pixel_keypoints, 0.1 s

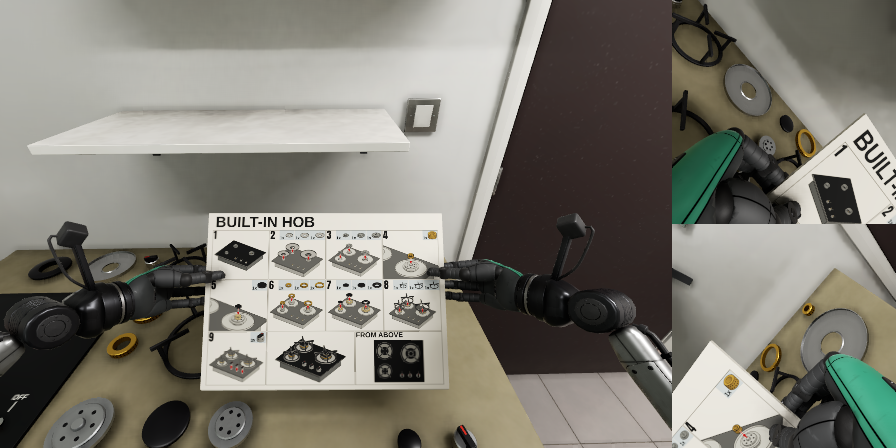R 176 82 526, -94 -1 34, 34 -6 94, 0, tips 14 40 124, 17 53 125, 4 52 124, -12 51 121, -28 53 109. L -210 89 523, 92 -4 40, 40 4 -92, 0, tips 15 -38 124, 19 -52 125, 5 -51 124, -13 -48 122, -28 -50 109. Base. Camera 601, 0 -85 -53

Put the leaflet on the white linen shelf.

R673573499596568500597565500t503524490i503483492m500495498r500498499l501499500 L299585501379575502379572502t501479491i500513494m500504498r501503499l501501499 B500501500
